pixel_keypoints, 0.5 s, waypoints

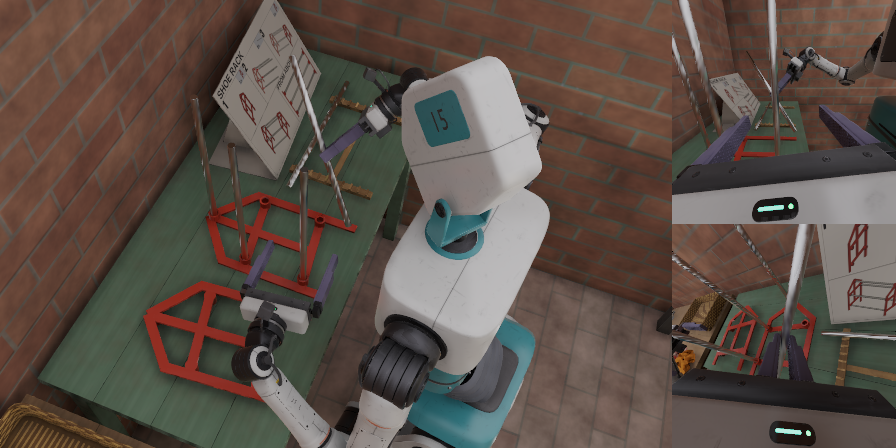R -21 -161 1591, -77 57 30, 12 -33 94, 15. L -71 63 1395, 31 -73 60, 95 20 -24, 128. Base. Camera 1424, 5 -57 -82

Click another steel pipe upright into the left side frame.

R535367475490412467487403454 L444615500 B500500500
